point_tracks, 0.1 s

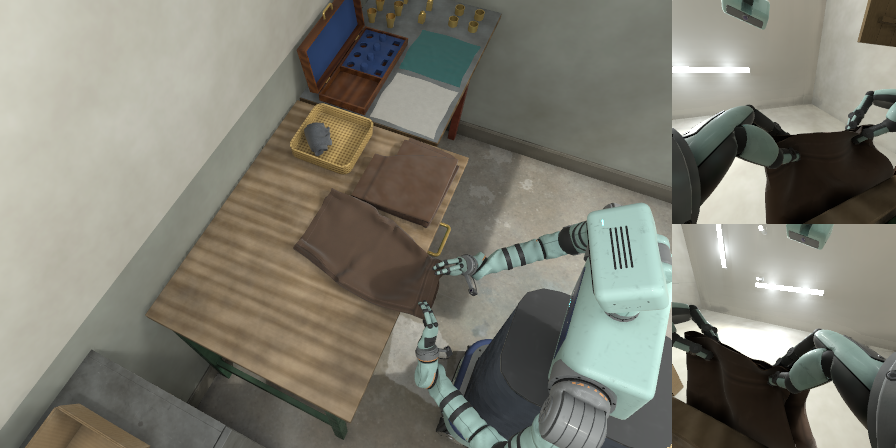R 294 137 1401, -96 21 -19, 8 -45 -89, 0, tips 13 29 105, 18 41 105, 3 41 106. L 244 228 1350, -24 -88 41, -9 44 89, 1, tips 14 -29 105, 18 -43 106, 5 -41 106. Base. Camera 2148, -5 -50 -86
0: (473.7, 261.1, 1.424)
1: (435.4, 271.5, 1.410)
2: (437.3, 269.1, 1.392)
3: (0.013, 0.029, 0.105)
4: (0.018, 0.041, 0.105)
5: (0.003, 0.041, 0.106)
10: (435.9, 346.6, 1.300)
11: (421.1, 305.5, 1.359)
12: (423.0, 303.3, 1.341)
13: (0.014, -0.029, 0.105)
14: (0.018, -0.043, 0.106)
15: (0.005, -0.041, 0.106)
base: (0.000, 0.000, 0.000)

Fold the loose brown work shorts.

0: (474.7, 258.3, 1.407)
1: (436.0, 268.8, 1.393)
2: (437.9, 266.2, 1.375)
3: (0.018, 0.064, 0.086)
4: (0.014, 0.017, 0.091)
5: (0.005, 0.029, 0.098)
10: (436.5, 344.3, 1.284)
11: (421.6, 302.7, 1.342)
12: (423.4, 300.5, 1.325)
13: (0.017, -0.066, 0.085)
14: (0.015, -0.020, 0.093)
15: (0.004, -0.029, 0.099)
